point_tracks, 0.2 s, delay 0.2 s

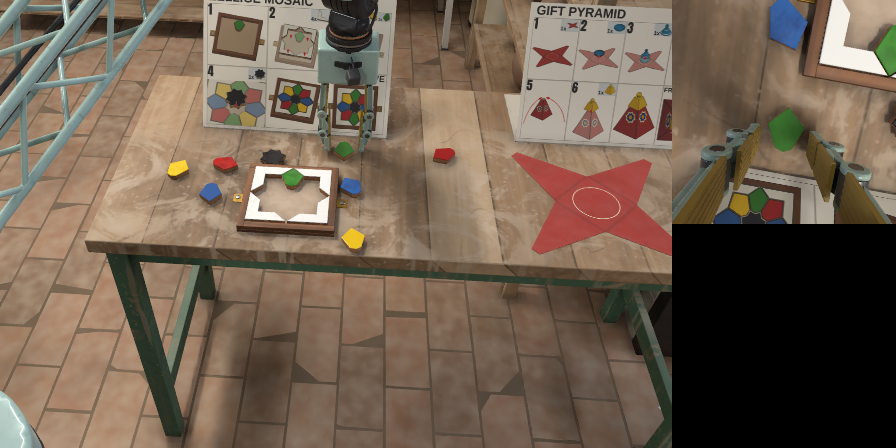R 19 -187 1436, -2 71 70, -100 -3 -1, 60. Base. Camera 909, 3 -71 -70
0: (345.5, 91.2, 1.351)
1: (361.9, 138.2, 1.436)
2: (325.3, 137.2, 1.436)
base: (0.000, 0.000, 0.000)

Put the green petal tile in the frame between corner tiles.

0: (345.5, 91.4, 1.352)
1: (355.4, 138.3, 1.437)
2: (331.7, 137.6, 1.436)
